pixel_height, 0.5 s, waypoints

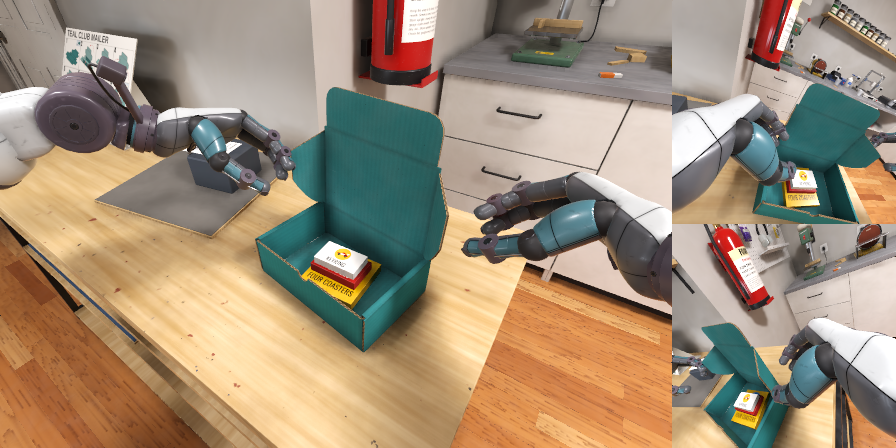R 167 265 317, -70 57 43, 52 0 86, 40, tips 22 28 154, 30 88 154, 6 88 154. L -108 268 469, 74 58 -34, -42 0 -91, 41, tips 22 -27 153, 30 -90 155, 6 -88 154. Base. Camera 441, -2 62 79, 100 3 0

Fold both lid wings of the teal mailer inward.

R501212178499494499500t500499500i500499500 L278159175500506500500t500500500i500499499
